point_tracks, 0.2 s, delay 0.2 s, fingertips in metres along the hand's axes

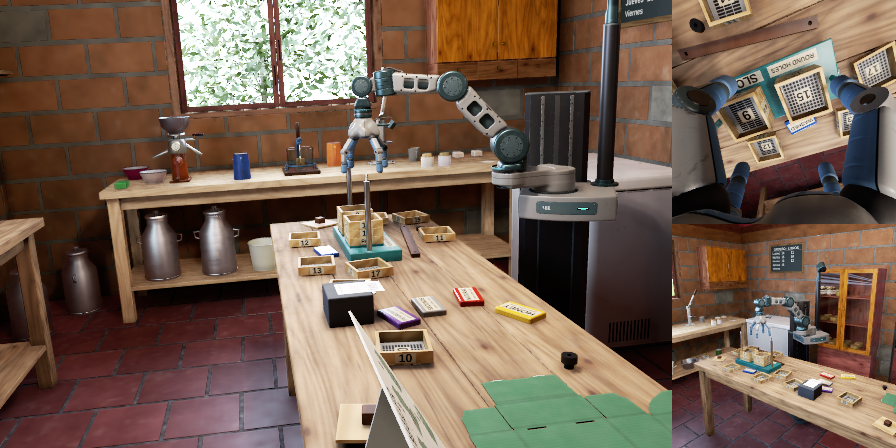R 97 -195 2047, 5 97 22, -84 16 -52, 145, tips 0 -82 157, 82 0 158, 0 82 158, -82 0 158. Base. Camera 567, -5 -97 -22
0: (362.7, 128.7, 2.020)
1: (383.6, 162.1, 2.090)
2: (343.4, 167.5, 2.004)
3 thumb: (0.000, -0.082, 0.157)
4 index: (0.082, 0.000, 0.158)
5 middle: (0.000, 0.082, 0.158)
6 ring: (-0.082, 0.000, 0.158)
base: (0.000, 0.000, 0.000)

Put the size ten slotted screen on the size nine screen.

0: (362.7, 128.8, 2.019)
1: (383.7, 162.2, 2.089)
2: (343.4, 167.6, 2.003)
3 thumb: (0.000, -0.083, 0.157)
4 index: (0.083, 0.000, 0.158)
5 middle: (0.000, 0.083, 0.158)
base: (0.088, 0.004, 0.100)
